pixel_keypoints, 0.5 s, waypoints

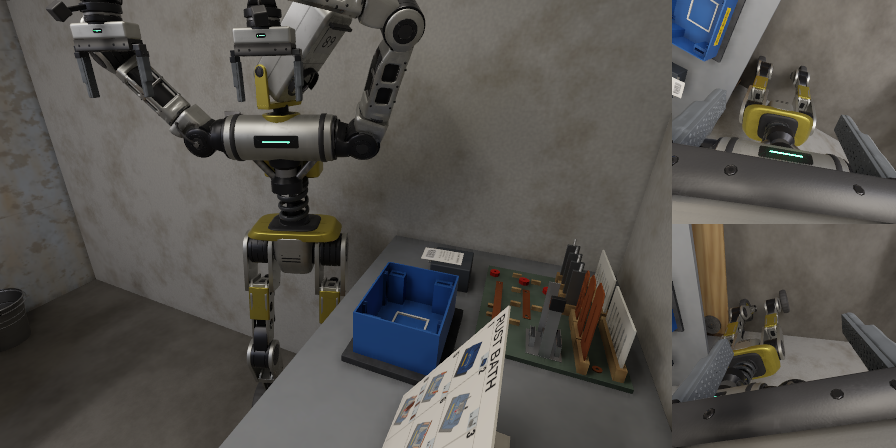R -436 -269 738, 2 92 39, -99 -3 12, 110. L -134 -261 742, 2 92 39, -99 -3 12, 110. Base. Camera 601, -2 -92 -39

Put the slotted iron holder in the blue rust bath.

R269201500 L502198344451299305523323365 B500500500
